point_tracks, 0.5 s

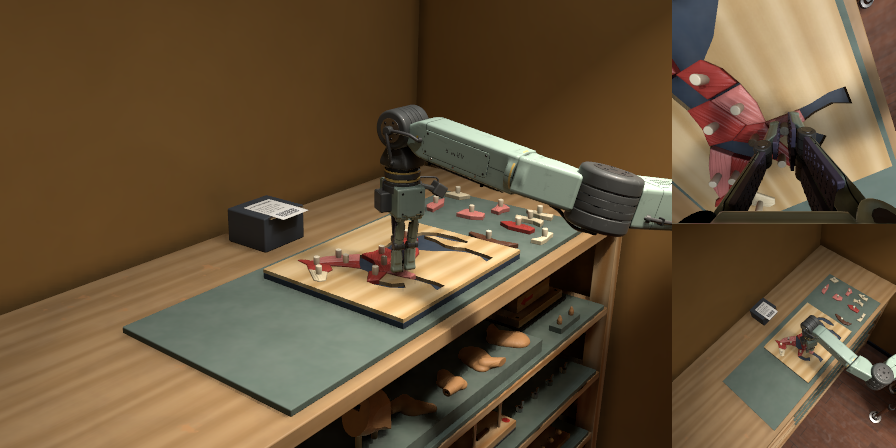R 117 65 1453, 1 94 34, 34 32 -89, 9. Base. Camera 617, 0 -94 -34
0: (400.9, 195.6, 1.412)
1: (396.5, 255.8, 1.465)
2: (402.9, 261.5, 1.440)
base: (0.000, 0.000, 0.000)

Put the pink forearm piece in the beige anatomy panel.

0: (401.0, 196.1, 1.412)
1: (395.1, 255.1, 1.471)
2: (404.3, 263.1, 1.435)
